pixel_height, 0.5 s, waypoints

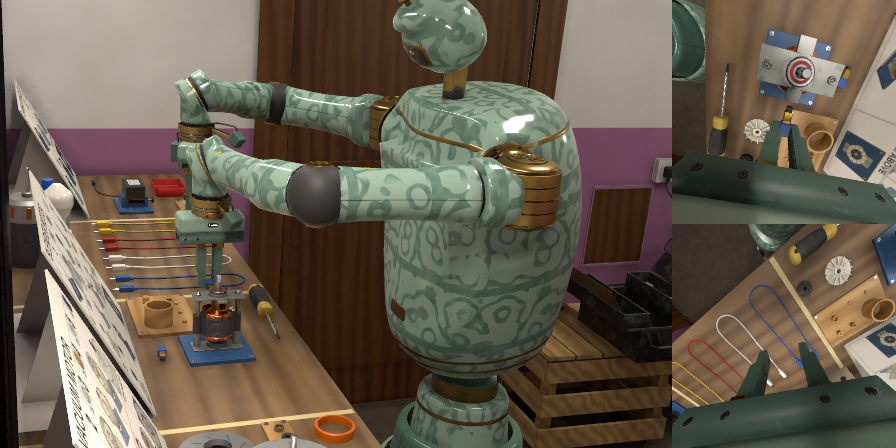R -242 509 1736, -1 100 -1, -5 -1 -100, 41. L -181 582 1505, 0 100 0, -94 0 -34, 13. Base. Camera 682, 2 30 96, 100 -7 0

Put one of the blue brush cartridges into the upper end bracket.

R193200173 L209282098500499500494 B500500500
